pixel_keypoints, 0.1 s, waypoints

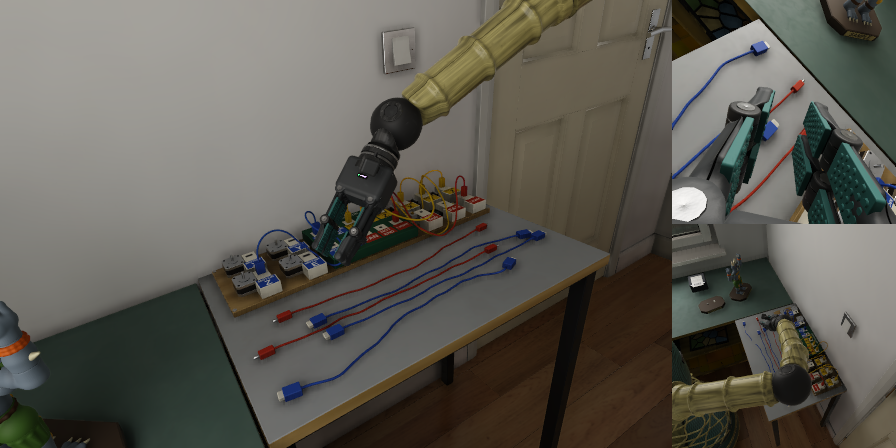R -2 37 636, -44 88 -15, -84 -35 41, 28. Base. Camera 1174, -11 -88 -46

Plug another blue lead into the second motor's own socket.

R533468495505570482482551492 B500500500
